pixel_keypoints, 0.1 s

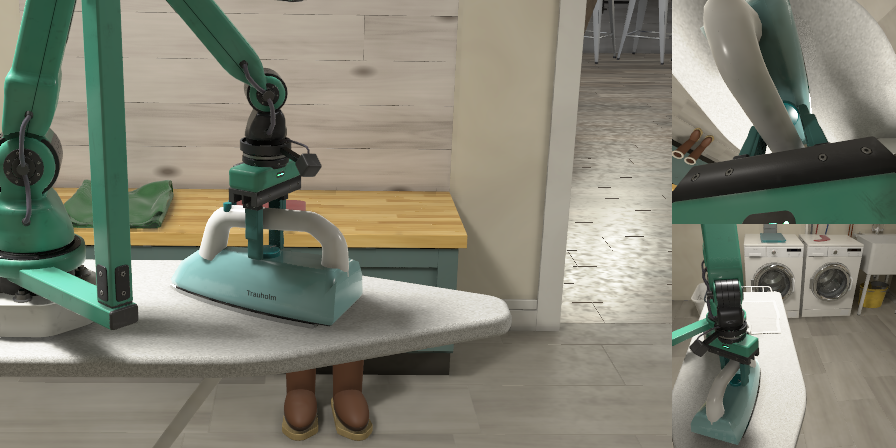R -98 30 1566, -2 95 30, -51 25 -82, 41. Camera 1475, 2 -95 -30

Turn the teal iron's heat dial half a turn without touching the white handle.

R429407500446521501413540499
